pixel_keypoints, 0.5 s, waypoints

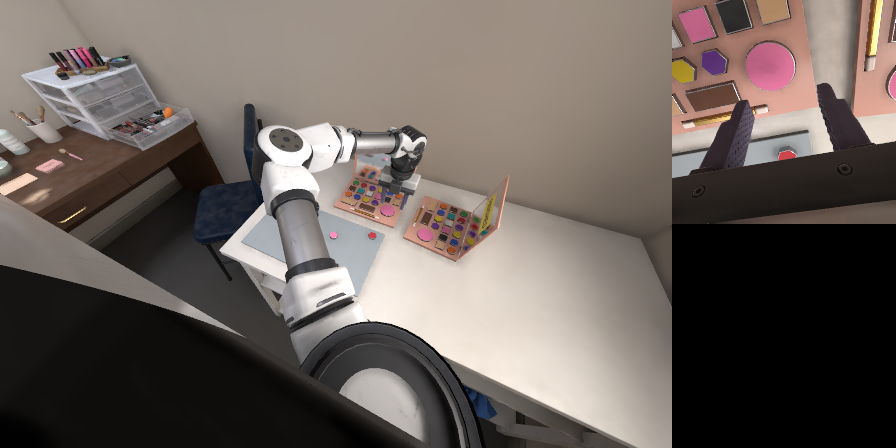R 191 -73 754, 0 62 78, 90 34 -27, 56. Base. Camera 623, 0 -62 -78

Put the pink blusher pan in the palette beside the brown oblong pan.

R590448352563485376593501366 B500500500
